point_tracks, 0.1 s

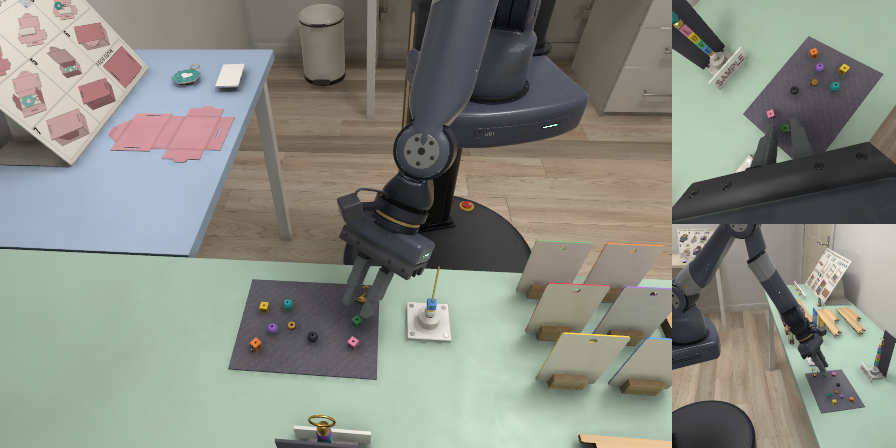R 32 107 614, -35 88 31, -75 -46 48, 21. Camera 566, -4 -69 -72
0: (392.3, 223.6, 0.577)
1: (370.2, 309.1, 0.604)
2: (347.4, 293.0, 0.624)

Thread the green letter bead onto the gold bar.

0: (389.7, 237.9, 0.585)
1: (368.0, 321.6, 0.613)
2: (345.5, 305.3, 0.632)
